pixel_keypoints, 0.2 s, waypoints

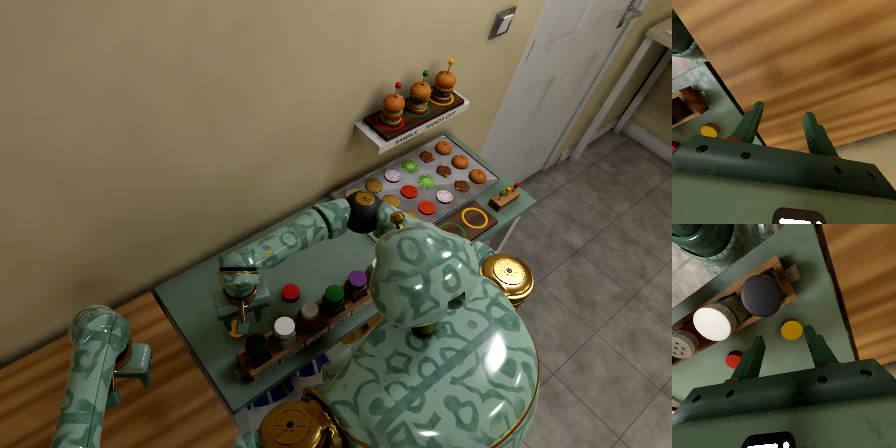R -208 217 1126, -10 62 78, -92 25 -31, 56. L -402 304 977, -9 62 78, -100 -3 -9, 56. Base. Camera 1144, 9 -62 -78

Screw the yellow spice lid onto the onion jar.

R399604537414627541390660527 L278693500 B500500500
